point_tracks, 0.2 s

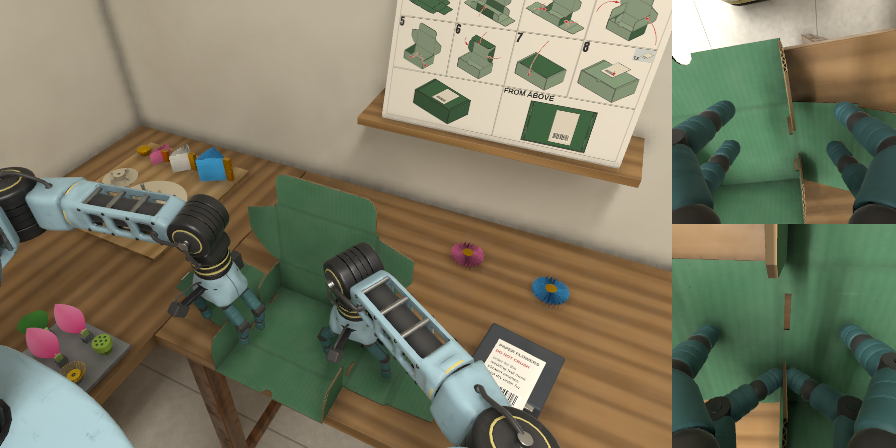R 40 218 858, 6 68 73, -90 -27 34, 93, tips 19 -58 132, 19 51 132, -19 7 125, -19 -7 125. L -178 161 846, 7 72 69, -80 -37 47, 75, tips 19 46 131, 19 -46 131, -19 -46 131, -19 45 131. Base. Camera 1509, -3 -75 -66
0: (355.4, 310.2, 0.771)
1: (388.3, 360.4, 0.839)
2: (328.6, 337.3, 0.877)
3: (0.019, -0.058, 0.132)
4: (0.019, 0.051, 0.132)
5: (-0.019, 0.007, 0.125)
6: (-0.019, -0.007, 0.125)
10: (214.8, 271.1, 0.763)
11: (212.5, 304.3, 0.868)
12: (251.4, 330.0, 0.823)
13: (0.019, 0.046, 0.131)
14: (0.019, -0.046, 0.131)
15: (-0.019, -0.046, 0.131)
16: (-0.019, 0.045, 0.131)
base: (0.000, 0.000, 0.000)

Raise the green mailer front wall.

0: (355.6, 315.4, 0.780)
1: (387.7, 364.3, 0.848)
2: (330.1, 341.8, 0.886)
3: (0.019, -0.055, 0.133)
4: (0.019, 0.052, 0.133)
5: (-0.019, -0.006, 0.117)
6: (-0.019, 0.006, 0.118)
10: (217.2, 277.4, 0.775)
11: (214.2, 309.7, 0.880)
12: (252.5, 335.2, 0.836)
13: (0.018, 0.045, 0.131)
14: (0.019, -0.046, 0.130)
16: (-0.019, 0.046, 0.131)
